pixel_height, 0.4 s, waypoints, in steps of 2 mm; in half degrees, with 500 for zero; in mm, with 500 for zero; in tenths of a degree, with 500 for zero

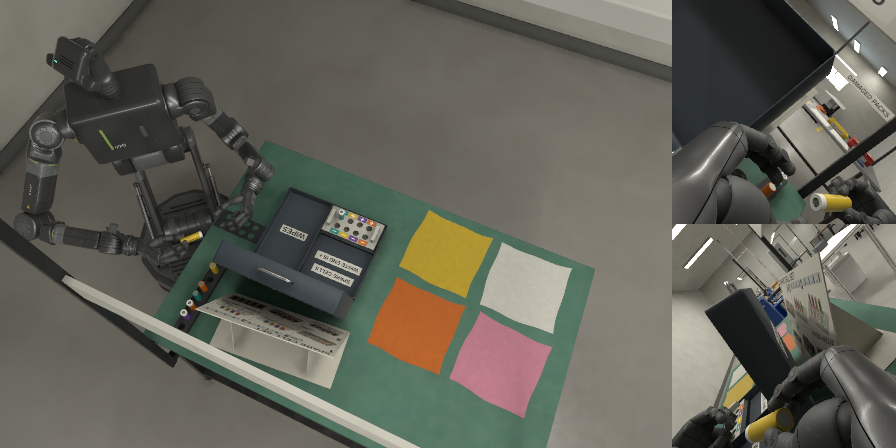R -506 1565 719, 86 12 49, 50 -2 -87, 13, tips 15 32 124, 24 58 125, 6 61 125, -10 42 56, -22 42 51. L -388 1565 798, -87 11 -49, -49 1 87, 38, tips 15 -20 125, 24 -74 126, 6 -73 126, -10 -40 66, -21 -39 60. Base. Camera 2564, -1 90 45, 100 1 0

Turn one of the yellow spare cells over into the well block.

R182237501509501489487t502514496i498492497m500493497r500500500l501500501 L213222500494501512501t500501500i500500500m500500500r500500499l500500500 B500500500
